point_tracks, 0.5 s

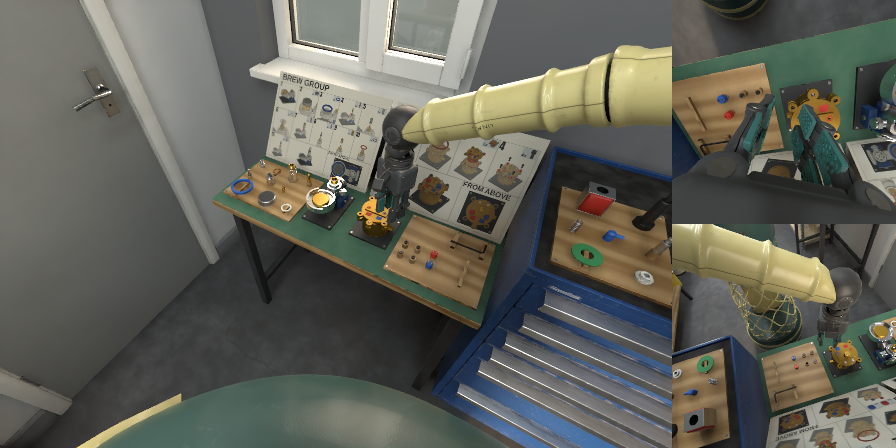R 139 -38 817, 1 67 74, -54 -62 57, 33. Camera 1472, 0 -67 -74
0: (395.8, 170.5, 0.728)
1: (396.4, 214.2, 0.802)
2: (383.1, 201.9, 0.832)

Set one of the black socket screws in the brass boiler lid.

0: (401.8, 204.8, 0.745)
1: (398.7, 245.7, 0.816)
2: (391.4, 230.5, 0.851)
